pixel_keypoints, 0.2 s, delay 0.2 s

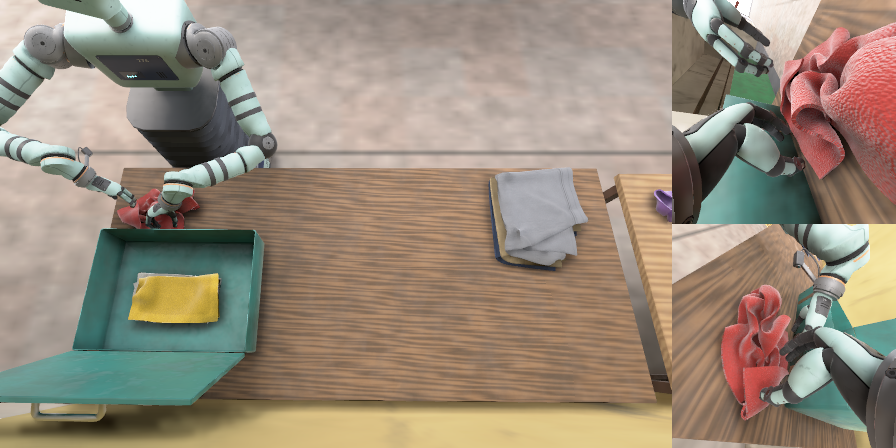R -670 -76 1144, -3 45 89, 95 29 -12, 53, tips 12 7 104, 18 72 105, 3 72 105. L -543 5 1159, 0 65 76, 99 -11 9, 37, tips 13 -14 104, 18 -64 105, 3 -64 105. Base. Camera 1135, -1 -33 -94

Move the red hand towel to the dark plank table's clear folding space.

R268431500278457501300469500t500500500i500500500m500500500 L318463510343501509321505508t500500500i500500500m500500500 B500500500
